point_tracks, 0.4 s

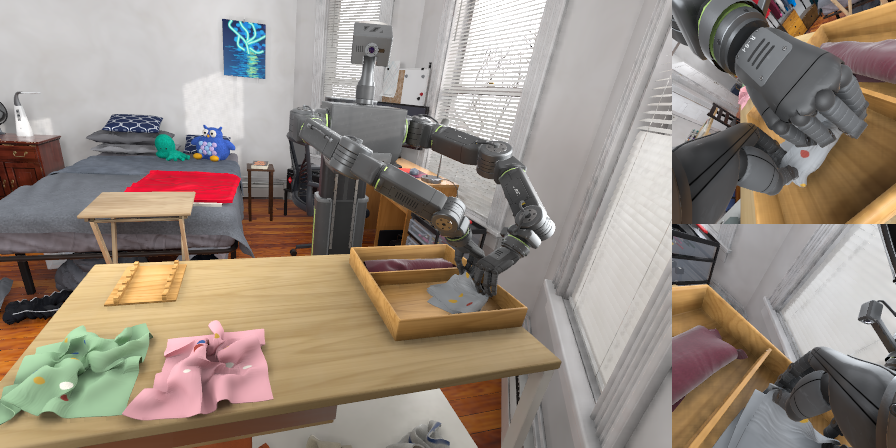R 353 133 932, -9 92 37, 96 -2 27, 0, tips 15 38 102, 19 50 107, 6 46 106, -11 39 102, -24 40 91. L 377 166 851, -6 96 27, 96 -2 26, 0, tips 17 -36 103, 18 -49 106, 7 -46 106, -10 -40 102, -23 -41 92. Base. Camera 499, 8 -93 -37
0: (472.5, 231.5, 0.888)
1: (459.0, 271.2, 0.930)
2: (465.1, 270.8, 0.935)
3: (0.015, 0.038, 0.102)
4: (0.019, 0.050, 0.107)
5: (0.006, 0.046, 0.106)
6: (-0.011, 0.039, 0.102)
7: (-0.024, 0.040, 0.091)
10: (492.4, 243.8, 0.819)
11: (487.0, 288.2, 0.854)
12: (480.3, 288.7, 0.849)
13: (0.017, -0.036, 0.103)
14: (0.018, -0.049, 0.106)
15: (0.007, -0.046, 0.106)
16: (-0.010, -0.040, 0.102)
17: (-0.023, -0.041, 0.092)
base: (0.000, 0.000, 0.000)

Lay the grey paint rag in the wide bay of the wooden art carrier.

0: (474.0, 236.5, 0.898)
1: (461.0, 275.8, 0.939)
2: (467.1, 275.3, 0.945)
3: (0.019, 0.069, 0.081)
4: (0.016, 0.023, 0.093)
5: (0.004, 0.033, 0.098)
10: (494.5, 249.7, 0.827)
11: (488.9, 293.1, 0.863)
12: (482.2, 293.7, 0.858)
13: (0.019, -0.071, 0.080)
14: (0.016, -0.023, 0.093)
15: (0.004, -0.034, 0.099)
